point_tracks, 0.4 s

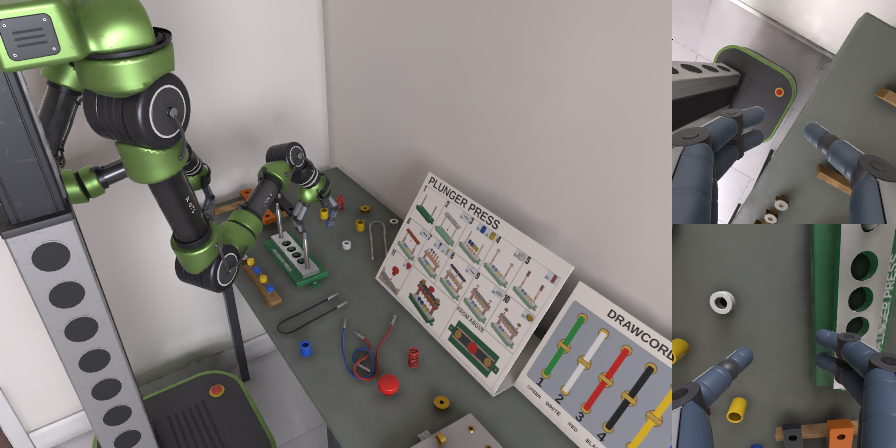R -52 8 1465, 3 84 54, -87 29 -40, 57, tips 0 -37 146, 12 36 147, -12 36 146. L -396 -25 1536, -13 86 49, 60 -32 73, 36, tips 0 27 146, 12 -26 147, -12 -26 147. Base. Camera 1679, -4 -82 -57
0: (313.3, 187.1, 1.400)
1: (328.2, 222.0, 1.480)
2: (303.0, 230.4, 1.450)
3: (0.000, -0.037, 0.146)
4: (0.012, 0.036, 0.147)
5: (-0.012, 0.036, 0.146)
10: (194.6, 175.5, 1.478)
11: (202.2, 211.1, 1.557)
12: (186.5, 217.2, 1.516)
13: (0.000, 0.027, 0.146)
14: (0.012, -0.026, 0.147)
15: (-0.012, -0.026, 0.147)
base: (0.000, 0.000, 0.000)

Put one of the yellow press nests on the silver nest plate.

0: (347.9, 175.8, 1.444)
1: (360.7, 209.7, 1.527)
2: (336.8, 217.8, 1.497)
4: (0.012, 0.037, 0.147)
10: (231.5, 161.5, 1.513)
11: (240.1, 196.2, 1.595)
12: (225.2, 202.6, 1.556)
13: (0.000, 0.028, 0.145)
